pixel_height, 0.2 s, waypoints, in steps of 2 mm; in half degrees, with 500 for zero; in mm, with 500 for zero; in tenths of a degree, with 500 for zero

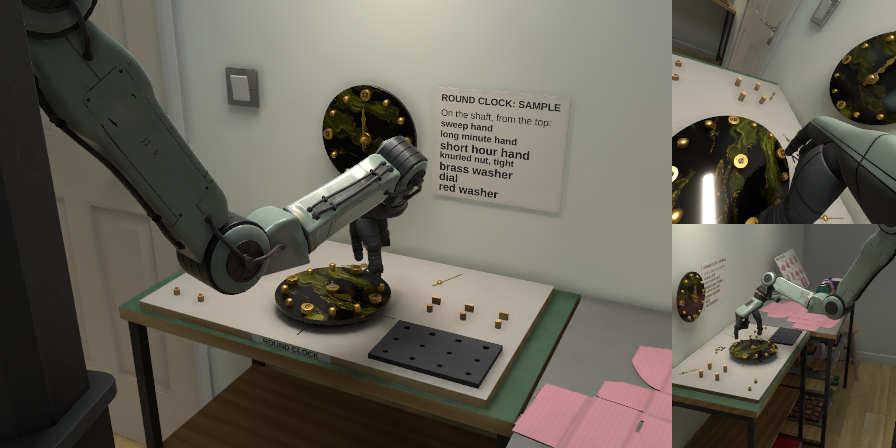R 44 577 1217, 0 100 0, -24 0 97, 61, tips 20 2 148, 20 111 150, 8 52 90, -13 48 80. Base. Camera 1517, -1 38 93, 100 2 0

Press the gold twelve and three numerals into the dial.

R366263470500500500501t501500500i500499500m500500500r500500500 B500500500
